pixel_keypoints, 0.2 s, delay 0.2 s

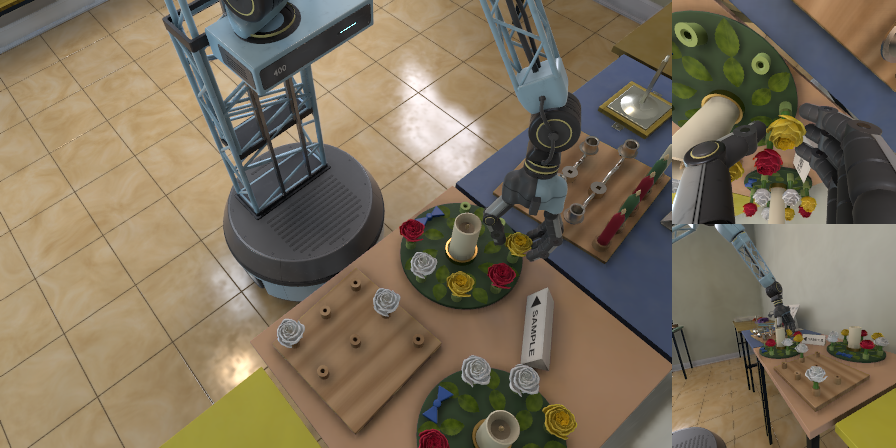R 375 32 1056, 1 74 67, 96 17 -21, 50, tips 0 -36 176, 30 28 177, 0 37 179, -30 28 177. Camera 1825, -9 -53 -84

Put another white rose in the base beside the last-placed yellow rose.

R695450493658512496706525491t500485501i500520501m500513499r500519501
